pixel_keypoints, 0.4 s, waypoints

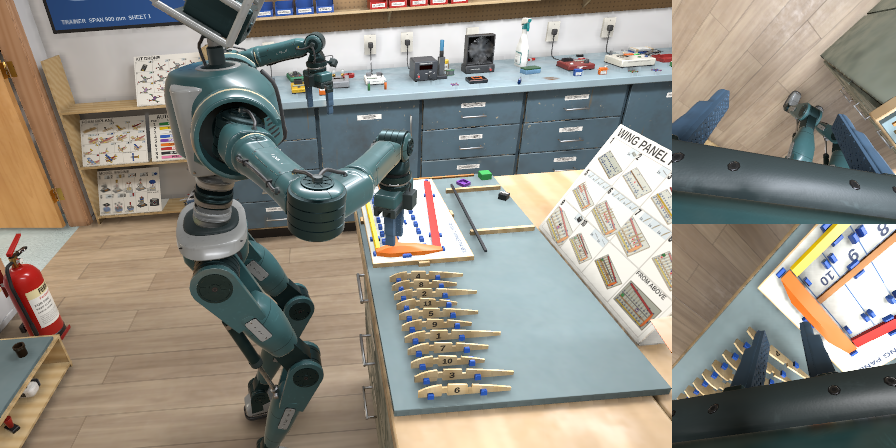R 128 25 1035, 6 87 49, 47 -46 76, 34. L -56 -403 1620, 6 86 50, 59 37 -72, 110. Base. Camera 637, -6 -87 -49

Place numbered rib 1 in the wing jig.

R564455461557534475569526452 L480271500 B500500500
